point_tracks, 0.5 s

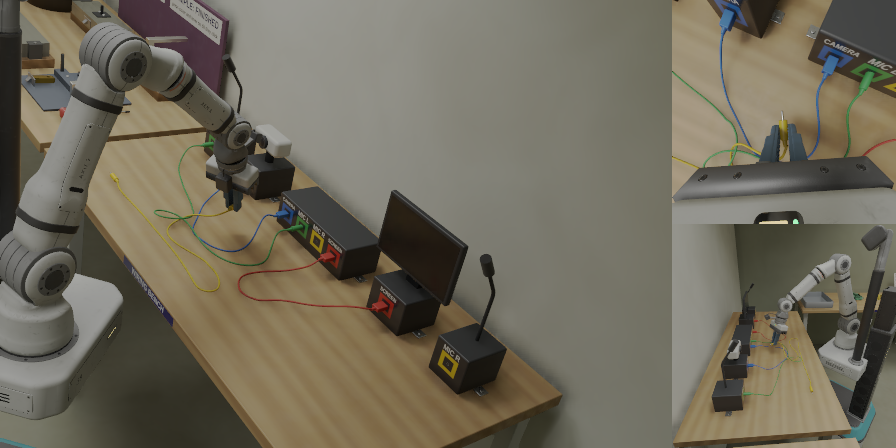R -236 -46 1899, -6 69 72, 89 37 -28, 11. Base. Camera 1027, 20 -85 -49
0: (231.0, 164.2, 1.813)
1: (226.8, 200.4, 1.904)
2: (238.3, 205.3, 1.895)
base: (0.000, 0.000, 0.000)

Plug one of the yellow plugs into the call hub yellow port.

0: (275.1, 187.1, 1.774)
1: (277.6, 226.6, 1.858)
2: (282.6, 231.1, 1.846)
